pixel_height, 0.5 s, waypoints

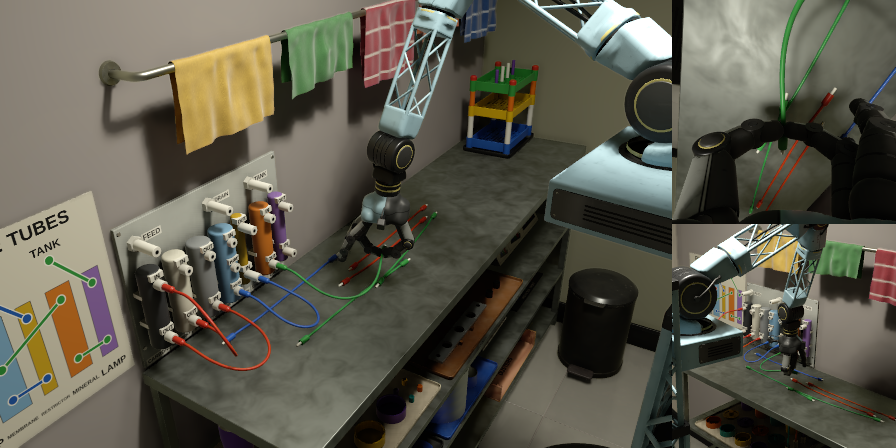R 84 776 1306, -7 100 3, -97 -8 25, 0, tips 0 -13 158, 30 94 176, 0 9 160, -30 97 175. Base. Camera 867, -2 46 89, 100 4 0

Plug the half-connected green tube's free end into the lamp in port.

R347249118502426503500t500504498i500504498m500494496r500502500
